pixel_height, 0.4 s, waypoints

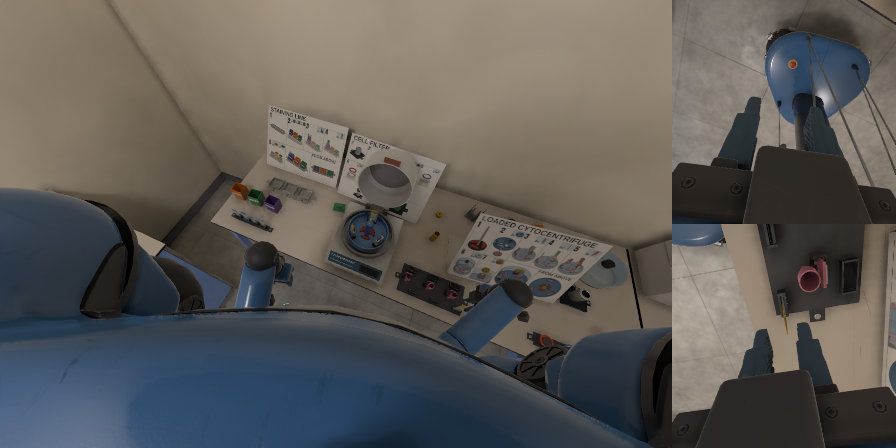R 476 837 118, 0 100 0, 38 0 92, 26. L -176 734 182, 0 100 0, 99 0 -14, 44. Base. Camera 955, 0 88 47, 100 0 0

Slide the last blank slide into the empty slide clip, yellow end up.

R464306083500501499489 L281279221 B500500500
